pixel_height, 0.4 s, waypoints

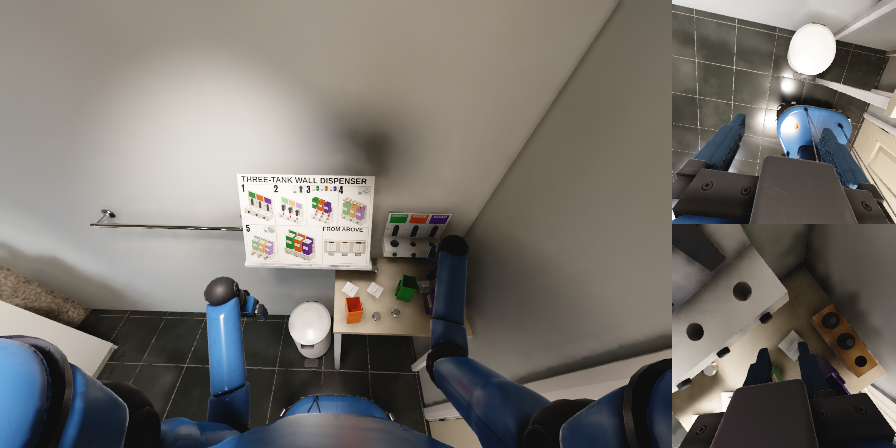R 389 747 475, 17 93 33, 87 2 -49, 35. L -289 759 282, 1 99 10, 100 0 -3, 94. Base. Camera 925, 0 74 68, 100 0 0

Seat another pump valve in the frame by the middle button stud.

R459286111499505498500 L249314166 B500500500
